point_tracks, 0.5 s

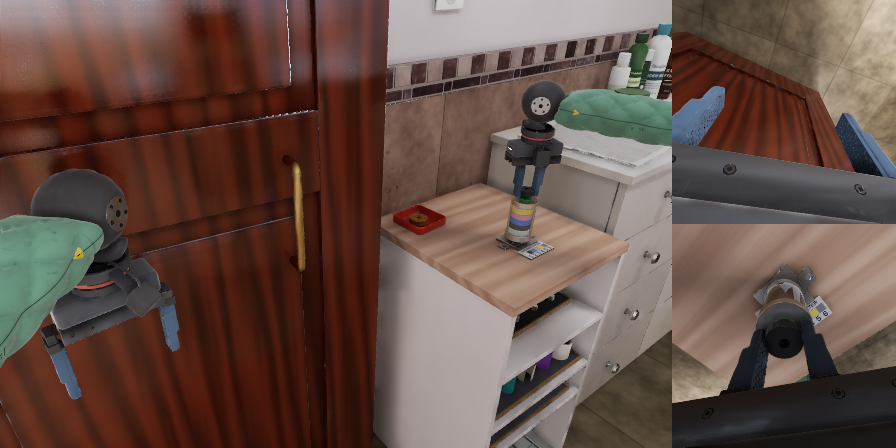R 445 -78 1112, 1 88 47, 99 -6 10, 32. L -262 171 589, 1 88 47, -76 31 -57, 110. Base. Camera 596, -1 -88 -47
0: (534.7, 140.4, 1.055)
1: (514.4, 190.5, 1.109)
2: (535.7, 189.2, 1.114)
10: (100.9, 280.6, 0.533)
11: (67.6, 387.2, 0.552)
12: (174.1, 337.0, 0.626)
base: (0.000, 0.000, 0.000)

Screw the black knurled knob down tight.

0: (535.0, 140.4, 1.056)
1: (517.5, 186.8, 1.128)
2: (533.4, 193.2, 1.095)
10: (101.0, 280.7, 0.533)
11: (67.9, 387.3, 0.552)
12: (174.3, 337.1, 0.626)
